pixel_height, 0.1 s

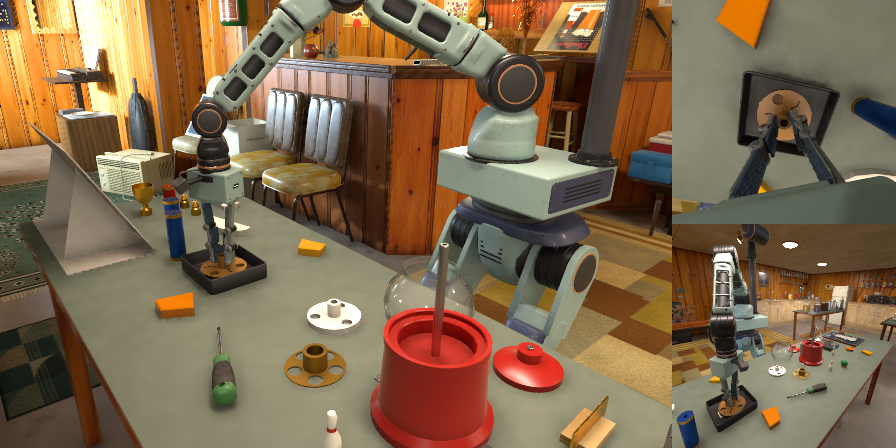R -239 435 965, 0 100 0, -91 0 41, 23. Base. Camera 486, 0 36 93, 100 0 0

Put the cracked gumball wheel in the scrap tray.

R221254046500500500478 B500500500
